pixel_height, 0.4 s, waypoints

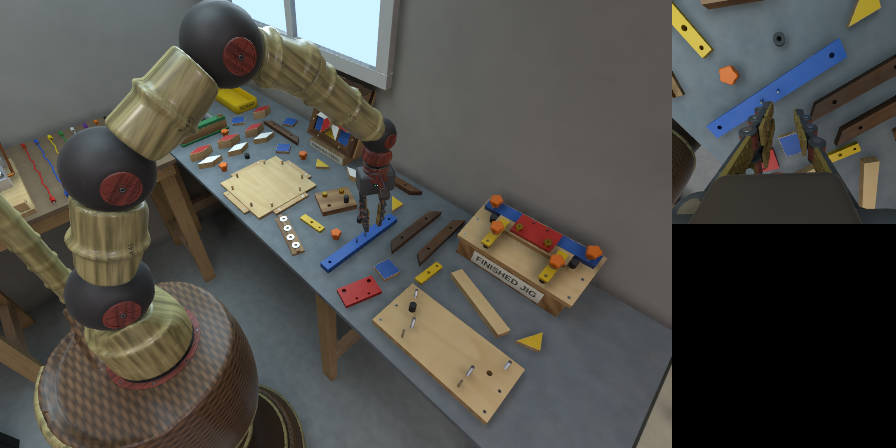R 96 713 715, 1 100 0, 98 -1 22, 28. Base. Camera 820, -1 71 70, 100 1 0

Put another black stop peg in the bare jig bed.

R350188105501500501500
